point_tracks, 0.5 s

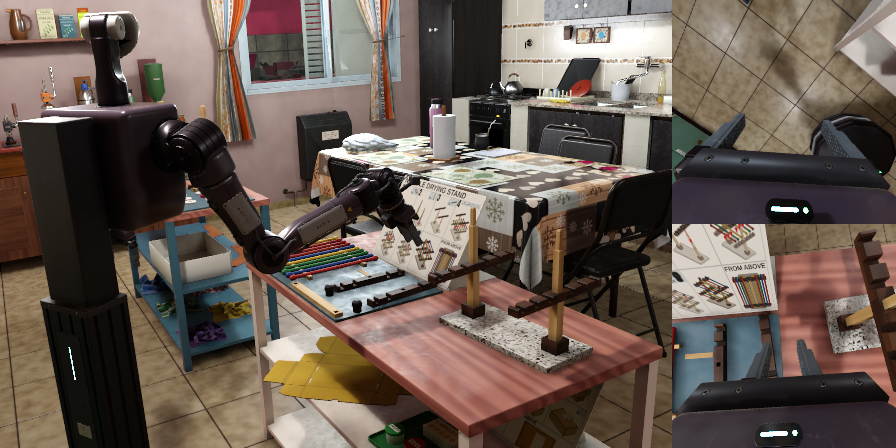R 212 42 1753, 48 74 47, 48 22 -85, 36. L -709 120 2126, 4 91 42, 86 18 -47, 110. Base. Camera 725, -5 -96 -27
0: (393.1, 205.4, 1.697)
1: (406.2, 235.8, 1.777)
2: (418.2, 240.8, 1.729)
10: (115.9, 226.4, 2.076)
11: (136.6, 262.9, 2.095)
12: (109.1, 255.0, 2.157)
base: (0.000, 0.000, 0.000)

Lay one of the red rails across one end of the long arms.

0: (393.3, 205.3, 1.698)
1: (406.3, 235.9, 1.777)
2: (418.3, 240.8, 1.730)
10: (116.1, 226.4, 2.077)
11: (136.7, 263.0, 2.096)
12: (109.3, 255.1, 2.157)
base: (0.105, -0.004, 0.123)
